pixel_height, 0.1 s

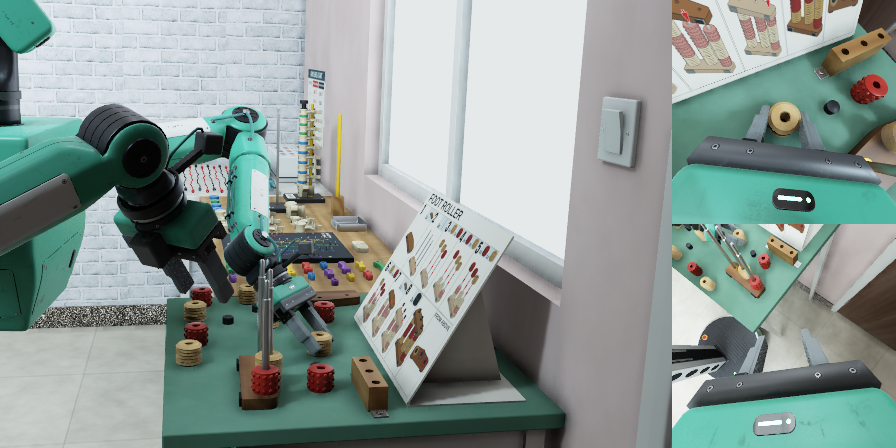R -146 268 920, 30 82 48, 84 0 -54, 51. L -13 501 1385, 64 70 -32, -45 1 -89, 42. Camera 523, 1 20 98, 100 -3 0

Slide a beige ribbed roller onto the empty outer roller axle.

L319336032500500500490
